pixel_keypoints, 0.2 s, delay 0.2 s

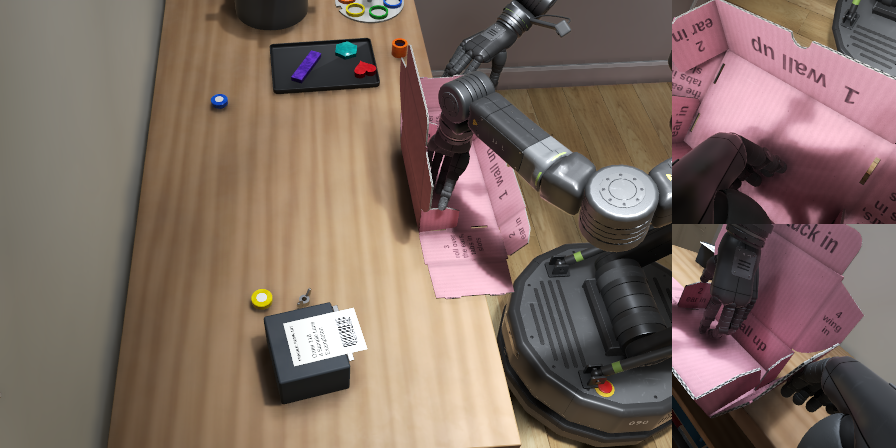R 281 -271 1454, -22 80 56, -81 17 -56, 80, tips 15 0 125, 21 94 125, 4 95 125, -12 95 122, -28 96 107. L 199 -51 1312, -24 92 31, -18 28 -94, 92, tips 15 9 124, 20 -95 127, 4 -100 125, -13 -97 122, -28 -97 106. Base. Camera 1836, 0 -63 -78

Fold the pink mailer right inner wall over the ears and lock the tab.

R667243487662328485618315495t500501500i500501500m500500500r500500500l500500500 L624370505605474501607453505t500498500i501493498m500500500r500500500l500499500
